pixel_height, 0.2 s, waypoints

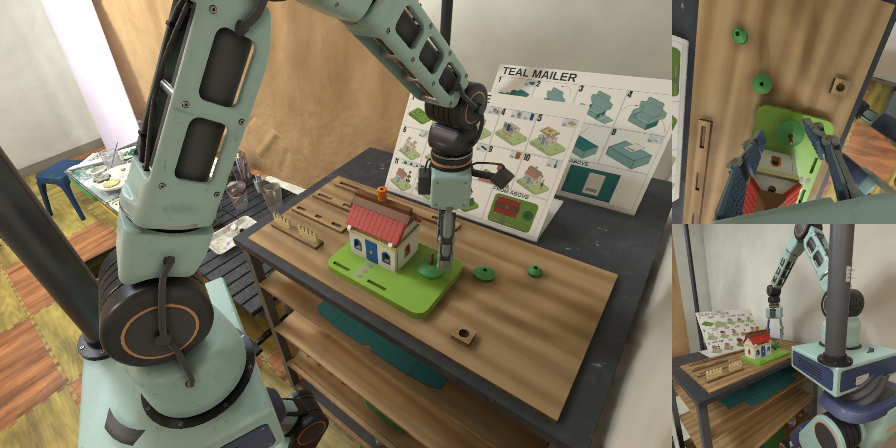R 154 491 540, 1 100 0, -20 1 -98, 66. Base. Camera 598, -7 61 79, 99 11 0

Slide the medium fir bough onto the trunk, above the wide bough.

R465245101500500500492
